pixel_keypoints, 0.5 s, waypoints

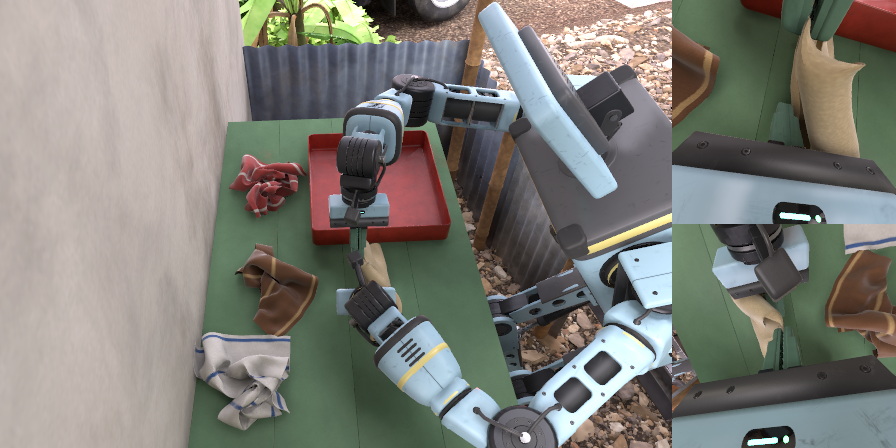R 43 56 1105, 0 85 52, -100 4 -5, 2. L 53 151 1160, -4 4 100, 100 -4 4, 0. Base. Camera 974, 0 -68 -73

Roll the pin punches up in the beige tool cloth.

R509469516512547512504548512 L529614500529605500519606500 B500500500
